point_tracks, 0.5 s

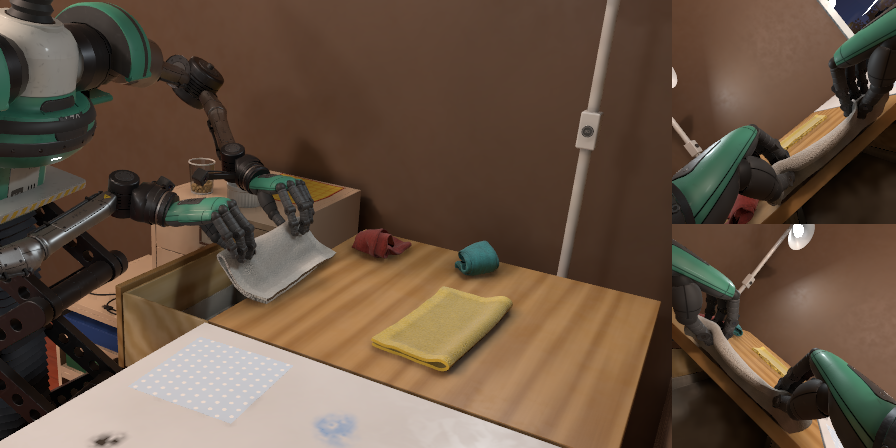R -152 46 1163, 59 79 16, 79 -53 -32, 0, tips 15 38 126, 21 53 126, 4 53 126, -13 47 122, -28 49 110. L -79 12 1286, 40 90 -18, -57 40 71, 4, tips 16 -39 124, 22 -57 126, 3 -57 125, -12 -51 121, -27 -52 109. Base. Camera 670, 7 -94 -33
0: (199.4, 192.8, 1.144)
1: (239.5, 253.5, 1.166)
2: (248.5, 247.3, 1.160)
3: (0.015, 0.038, 0.126)
4: (0.021, 0.053, 0.126)
5: (0.004, 0.053, 0.126)
6: (-0.013, 0.047, 0.122)
7: (-0.028, 0.049, 0.110)
10: (267.1, 172.1, 1.308)
11: (288.8, 232.1, 1.294)
12: (295.5, 227.1, 1.277)
13: (0.016, -0.039, 0.124)
14: (0.022, -0.057, 0.126)
15: (0.003, -0.057, 0.125)
16: (-0.012, -0.051, 0.121)
17: (-0.027, -0.052, 0.109)
base: (0.000, 0.000, 0.000)

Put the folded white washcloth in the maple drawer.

0: (195.4, 180.3, 1.147)
1: (230.6, 243.7, 1.171)
2: (240.0, 238.3, 1.165)
3: (0.018, 0.066, 0.114)
4: (0.020, 0.036, 0.120)
5: (0.004, 0.045, 0.122)
7: (-0.028, 0.049, 0.109)
10: (262.2, 161.2, 1.305)
11: (281.2, 222.5, 1.298)
12: (287.2, 219.0, 1.283)
13: (0.018, -0.059, 0.116)
14: (0.020, -0.043, 0.120)
15: (0.004, -0.052, 0.123)
16: (-0.012, -0.050, 0.121)
